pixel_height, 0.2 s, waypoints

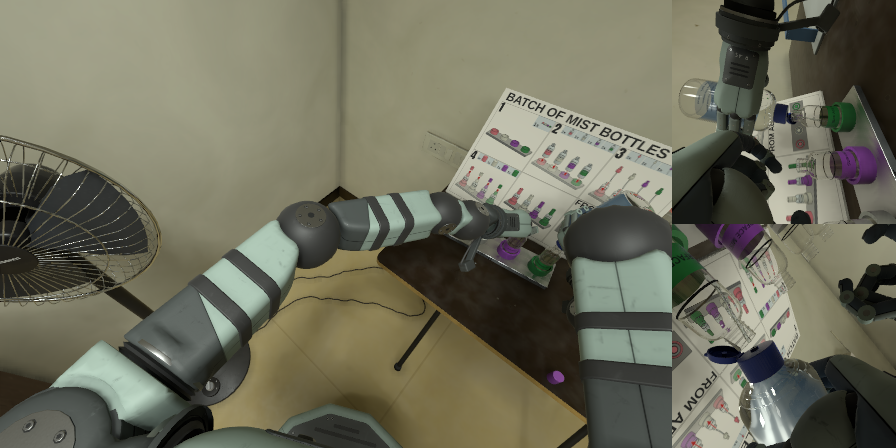R 521 486 365, 82 1 57, -56 -21 80, 46, tips 13 9 104, 18 68 105, 3 68 105, -11 71 102. L 372 529 392, 29 79 54, -96 25 16, 26, tips 13 -13 91, 13 -66 91, 6 -36 62, -8 -33 56. Base. Head 13 52. Camera 649, 0 79 61, 100 0 0

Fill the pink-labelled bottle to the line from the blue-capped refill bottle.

R591227164500500500487t498518498i500490500m501493499r501495500 L504229121500500500499t500500500i500500500m500500500r500500500 B500500500
